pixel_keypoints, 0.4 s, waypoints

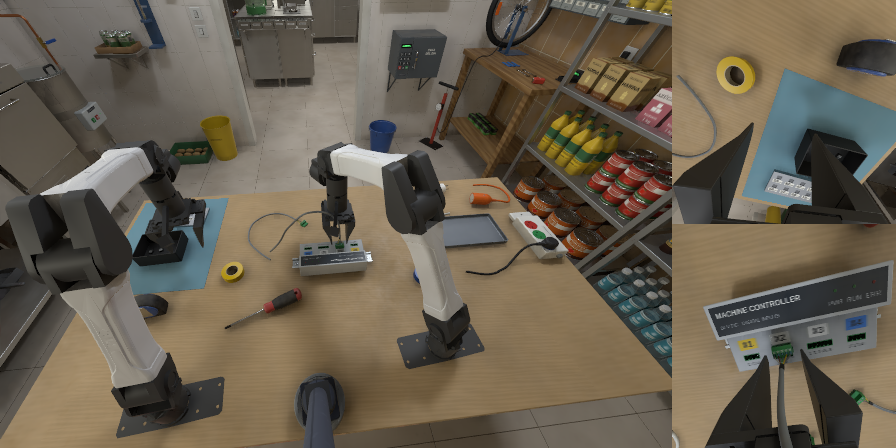R 9 48 748, 2 76 65, -100 7 -5, 41. L -398 59 672, 1 69 72, -97 18 -16, 75. Camera 644, 0 -67 -74

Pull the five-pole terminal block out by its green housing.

R502480507 L328483500
